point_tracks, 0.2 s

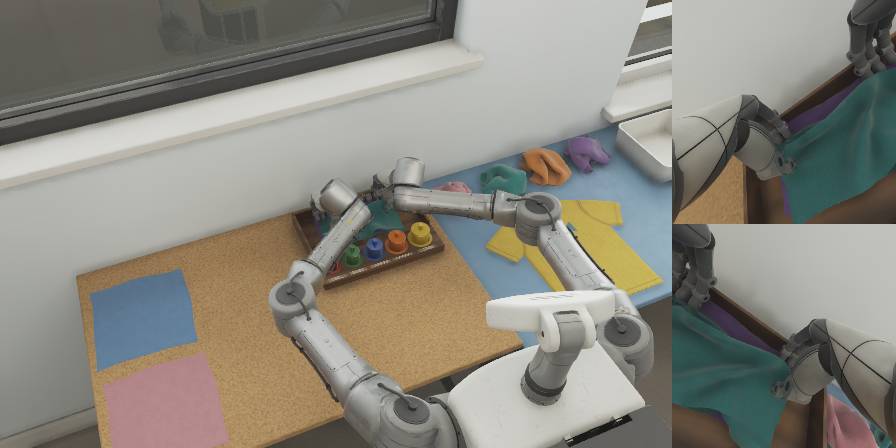R 140 -61 1831, 2 68 73, -37 -68 64, 32, tips 15 27 134, 25 75 135, 6 75 135, -12 75 132. L -20 -9 1785, 1 68 73, 37 67 -64, 32, tips 15 -27 134, 25 -74 136, 6 -75 135, -11 -75 131. Base. Camera 1338, -2 -68 -73
0: (383.8, 172.5, 1.743)
1: (385.9, 208.3, 1.815)
2: (378.5, 196.8, 1.848)
3: (0.015, 0.027, 0.134)
4: (0.025, 0.075, 0.135)
5: (0.006, 0.075, 0.135)
6: (-0.012, 0.075, 0.132)
10: (327.3, 189.7, 1.698)
11: (331.5, 225.9, 1.769)
12: (324.9, 213.8, 1.802)
13: (0.015, -0.027, 0.134)
14: (0.025, -0.074, 0.136)
15: (0.006, -0.075, 0.135)
16: (-0.011, -0.075, 0.131)
base: (0.000, 0.000, 0.000)

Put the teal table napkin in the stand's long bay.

0: (383.3, 171.7, 1.744)
1: (385.4, 207.5, 1.815)
2: (378.0, 196.0, 1.848)
3: (0.014, 0.027, 0.134)
10: (326.8, 188.5, 1.699)
11: (331.0, 224.7, 1.770)
12: (324.4, 212.7, 1.803)
13: (0.015, -0.026, 0.134)
14: (0.025, -0.075, 0.136)
